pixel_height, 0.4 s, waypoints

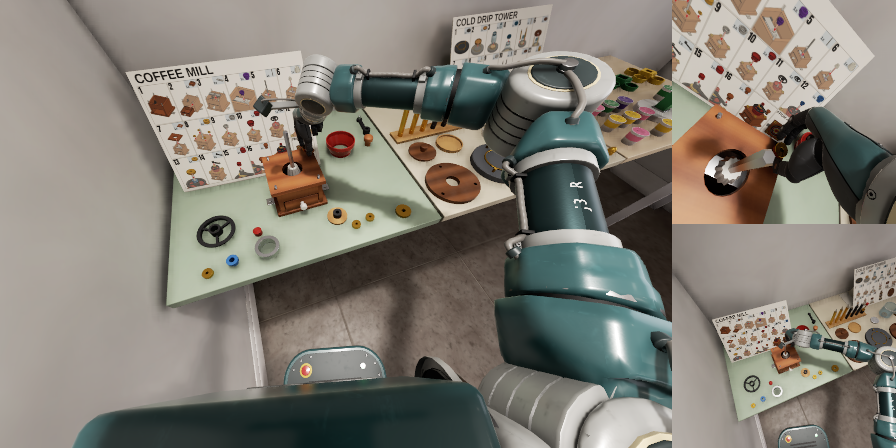R -80 395 506, -1 100 -1, -32 1 95, 29, tips 15 25 124, 24 68 125, 6 68 125, -10 40 66, -21 39 59. Base. Camera 514, 0 84 54, 100 0 0

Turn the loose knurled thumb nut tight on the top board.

R306145118500500500492t500504500i500495500m500496500r500500500l500500499 B500500500
